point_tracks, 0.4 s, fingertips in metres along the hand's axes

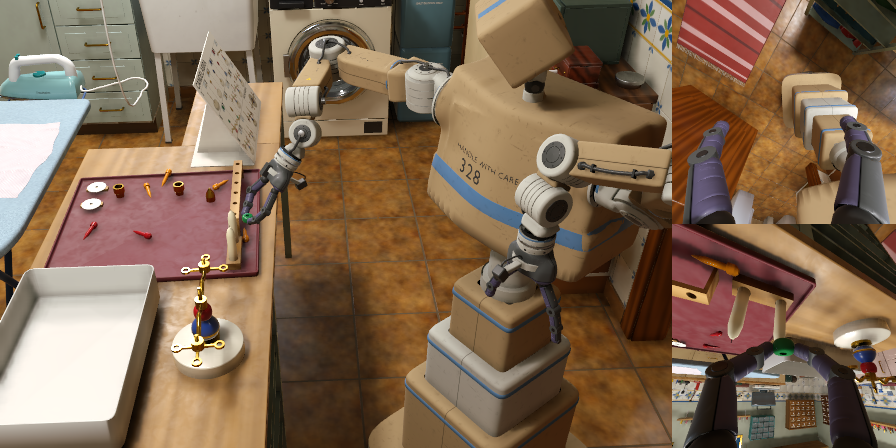R -204 -20 1670, -57 79 21, 44 51 -74, 20, tips 0 -19 145, 0 17 146. L 326 154 1245, 1 81 58, -60 -46 65, 126, tips 0 75 146, 0 -74 147. Base. Camera 1894, -1 -81 -58
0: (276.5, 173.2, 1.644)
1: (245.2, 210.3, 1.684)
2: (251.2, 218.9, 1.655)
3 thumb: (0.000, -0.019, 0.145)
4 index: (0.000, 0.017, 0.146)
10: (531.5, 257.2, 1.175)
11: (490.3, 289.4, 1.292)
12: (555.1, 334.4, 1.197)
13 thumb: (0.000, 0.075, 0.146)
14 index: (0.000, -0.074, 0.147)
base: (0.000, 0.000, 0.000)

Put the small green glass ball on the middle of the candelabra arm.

0: (264.4, 187.2, 1.541)
1: (232.7, 229.3, 1.571)
2: (237.2, 235.0, 1.553)
3 thumb: (0.000, -0.013, 0.143)
4 index: (0.000, 0.008, 0.143)
10: (531.6, 257.5, 1.174)
11: (490.2, 289.6, 1.292)
12: (555.0, 334.8, 1.197)
